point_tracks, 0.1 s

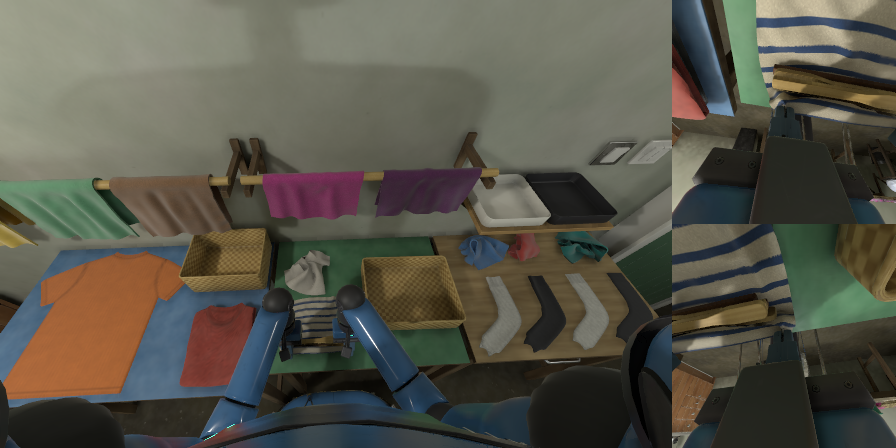R 39 381 783, 1 84 54, 100 -3 3, 2. L -143 389 777, 2 84 54, 100 -4 3, 2. Base. Head -3 52. Camera 1684, 0 -62 -78
0: (348.8, 323.6, 0.719)
1: (344.4, 348.8, 0.783)
2: (351.6, 348.5, 0.783)
10: (282.5, 326.9, 0.713)
11: (291.3, 351.8, 0.778)
12: (284.0, 352.2, 0.777)
base: (0.000, 0.000, 0.000)
head: (-0.053, 0.900)

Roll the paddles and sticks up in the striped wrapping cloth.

0: (348.4, 321.9, 0.717)
1: (344.2, 347.4, 0.781)
2: (351.8, 347.0, 0.782)
10: (282.5, 325.2, 0.711)
11: (290.9, 350.3, 0.776)
12: (284.2, 350.7, 0.775)
